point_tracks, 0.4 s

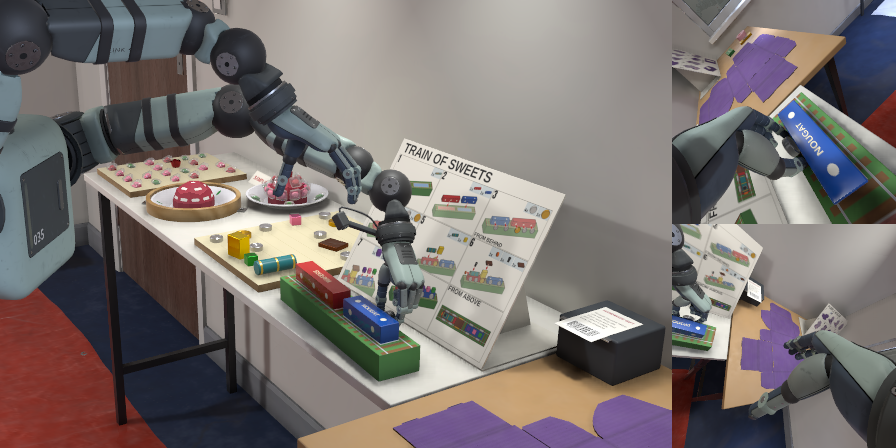R -27 -43 1215, -1 95 33, 99 5 -12, 81, tips 13 -10 103, 18 89 104, 3 90 105, -11 90 102. L 85 146 1477, -22 92 33, -47 -39 79, 22, tips 13 -16 104, 12 -63 106, 6 -37 62, -8 -33 55. Base. Camera 685, 1 -95 -33
0: (314.9, 100.2, 1.176)
1: (277.2, 188.4, 1.222)
2: (352.7, 192.0, 1.209)
3: (0.013, -0.010, 0.103)
4: (0.018, 0.089, 0.104)
5: (0.003, 0.090, 0.105)
6: (-0.011, 0.090, 0.102)
10: (406.3, 245.7, 1.438)
11: (381.4, 308.0, 1.493)
12: (394.8, 320.2, 1.460)
13: (0.013, -0.016, 0.104)
14: (0.012, -0.063, 0.106)
15: (0.006, -0.037, 0.062)
16: (-0.008, -0.033, 0.055)
base: (0.000, 0.000, 0.000)

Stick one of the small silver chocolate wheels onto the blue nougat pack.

0: (314.9, 100.0, 1.176)
1: (277.1, 188.3, 1.222)
2: (352.6, 191.9, 1.209)
10: (404.8, 245.8, 1.437)
11: (379.9, 308.2, 1.492)
12: (393.2, 320.4, 1.459)
13: (0.013, -0.015, 0.104)
16: (-0.008, -0.034, 0.055)
